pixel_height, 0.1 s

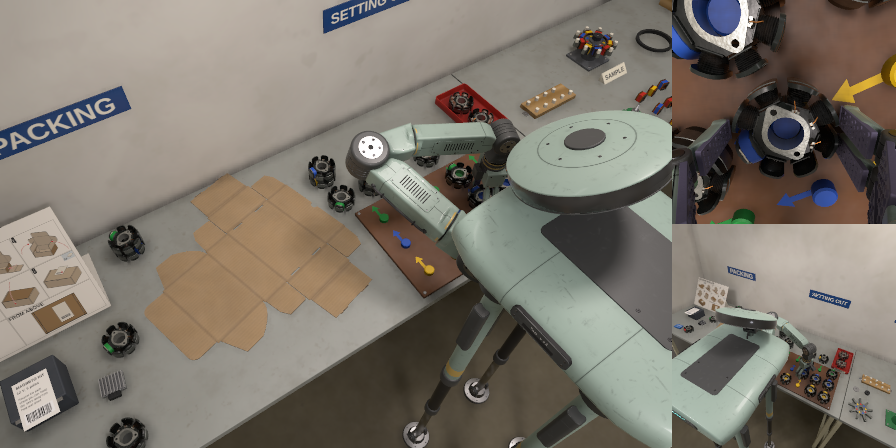R 421 1192 936, 0 100 0, 11 0 -99, 93. Base. Camera 1225, 0 82 58, 100 0 0

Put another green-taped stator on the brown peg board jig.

R481195038 B500500500
